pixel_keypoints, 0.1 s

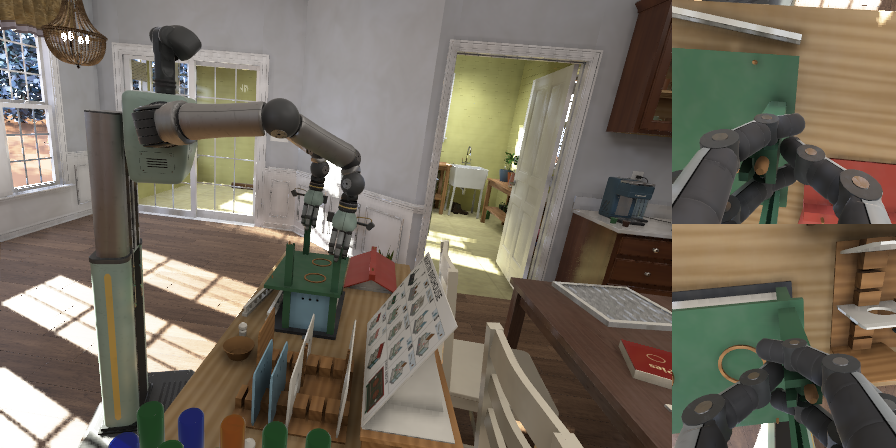R 6 98 1207, -20 95 22, -11 20 -97, 22, tips 0 -9 144, 23 -10 140, 0 31 147, -23 -6 140. L -110 2 1522, -20 96 21, 12 -19 97, 22, tips 0 6 144, 23 6 141, 0 -33 147, -23 5 141. Base. Camera 709, 9 -96 -27

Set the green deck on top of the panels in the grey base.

R508491500501539504500546496t500494500i500510503m500505500r500509503 L478456500473497504471501496t500508500i500489502m500496500r500491502 B500500500
